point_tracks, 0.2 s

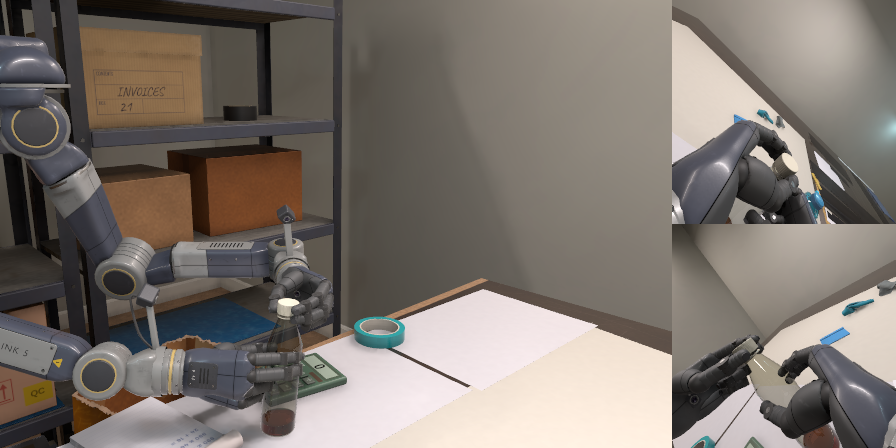R -82 197 817, 69 8 72, 73 1 -69, 40, tips 28 24 123, 24 81 126, 7 78 125, -10 43 56, -22 42 51. L -73 124 802, -41 30 -86, -91 -10 40, 20, tips 18 -32 122, 22 -68 125, 7 -66 124, -10 -43 55, -22 -42 50. Camera 499, 0 -97 -24
0: (208.6, 366.5, 0.731)
1: (265.4, 354.4, 0.838)
2: (292.3, 361.5, 0.797)
3: (0.028, 0.024, 0.123)
4: (0.024, 0.081, 0.126)
5: (0.007, 0.078, 0.125)
6: (-0.010, 0.043, 0.056)
7: (-0.022, 0.042, 0.051)
10: (320.2, 277.6, 0.906)
11: (271.9, 307.4, 0.810)
12: (296.5, 311.8, 0.794)
13: (0.018, -0.032, 0.122)
14: (0.022, -0.068, 0.125)
15: (0.007, -0.066, 0.124)
16: (-0.010, -0.043, 0.055)
17: (-0.022, -0.042, 0.050)

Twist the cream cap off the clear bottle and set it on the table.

0: (205.8, 376.5, 0.731)
1: (266.1, 365.5, 0.833)
2: (285.9, 371.9, 0.803)
3: (0.023, 0.073, 0.097)
4: (0.021, 0.047, 0.116)
5: (0.005, 0.048, 0.113)
10: (325.3, 277.6, 0.906)
11: (274.1, 306.4, 0.814)
12: (299.4, 311.5, 0.795)
13: (0.019, -0.031, 0.121)
14: (0.023, -0.071, 0.125)
15: (0.008, -0.068, 0.124)
16: (-0.011, -0.043, 0.056)
17: (-0.022, -0.042, 0.051)
